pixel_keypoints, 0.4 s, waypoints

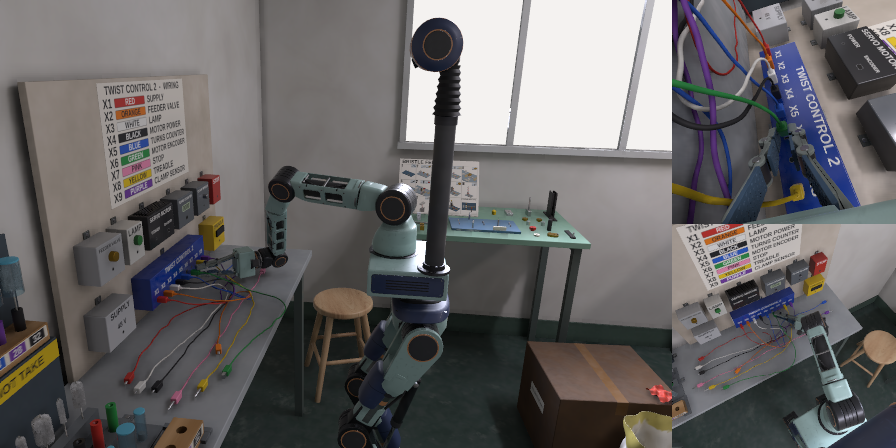R -453 157 1686, -84 14 -52, 2 -95 -30, 15. Base. Camera 744, 2 -95 -30

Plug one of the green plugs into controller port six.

R392557502359571501359563503 B500500500
